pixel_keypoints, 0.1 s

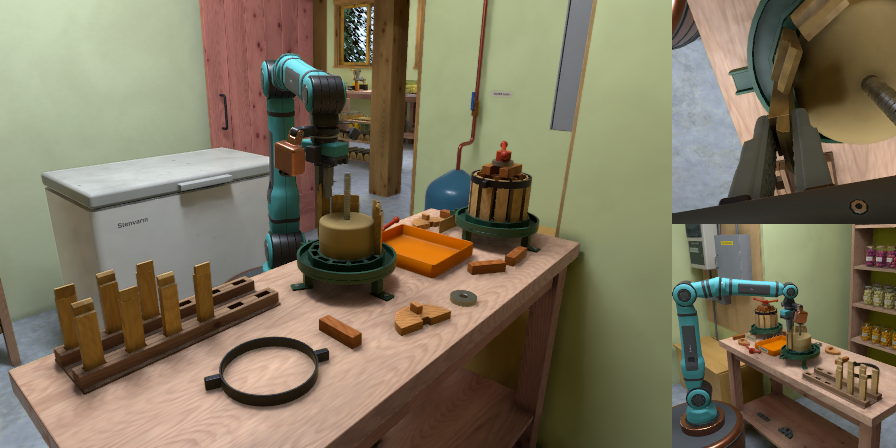R -29 -77 1125, -1 95 33, 73 23 -64, 13. Base. Camera 500, 0 -95 -32

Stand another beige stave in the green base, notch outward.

R487385504484458501490461508
